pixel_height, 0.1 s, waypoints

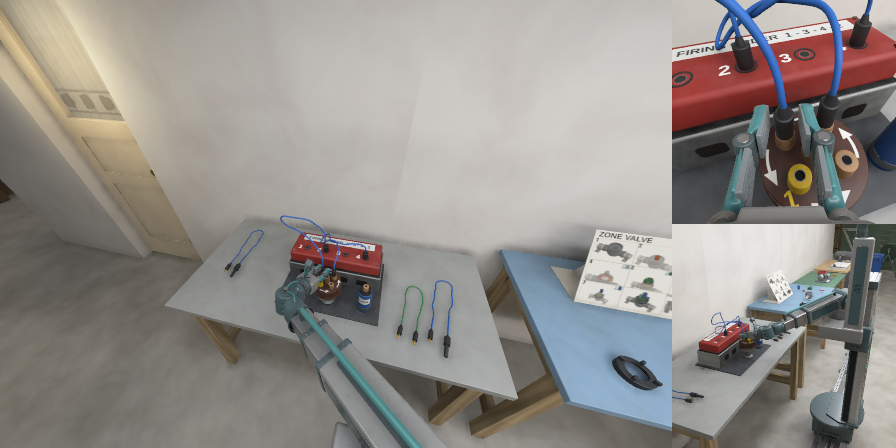R -55 723 599, 47 33 82, 87 0 -50, 28. Base. Camera 901, 0 63 78, 100 0 0

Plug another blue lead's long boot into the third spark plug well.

R315273198500500500516 B500500500
